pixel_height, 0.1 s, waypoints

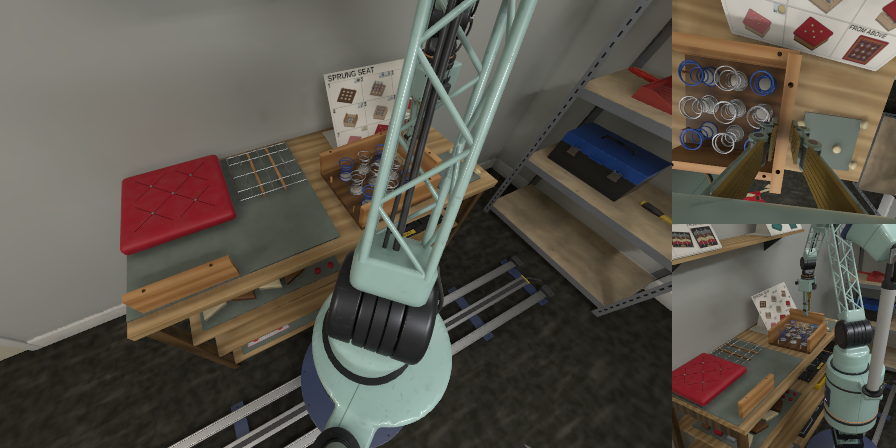R 265 531 740, 0 100 0, 87 0 49, 21. Base. Head -58 54. Camera 687, 0 81 59, 100 0 0

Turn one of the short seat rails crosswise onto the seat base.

R412142144500500500488 B500500500 E501500
